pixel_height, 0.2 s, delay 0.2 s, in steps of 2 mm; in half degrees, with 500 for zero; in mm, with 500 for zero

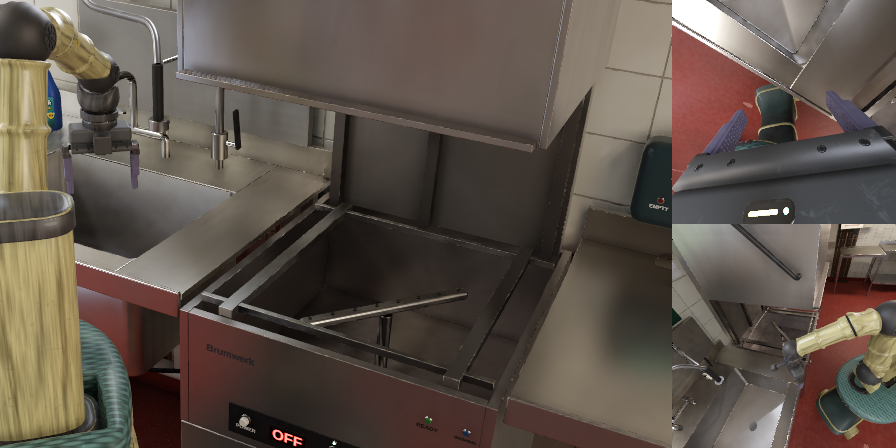R -407 678 1552, 0 100 0, 94 0 35, 110. Camera 1742, 3 43 90, 100 -7 0

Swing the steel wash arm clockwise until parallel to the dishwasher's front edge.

R102201513
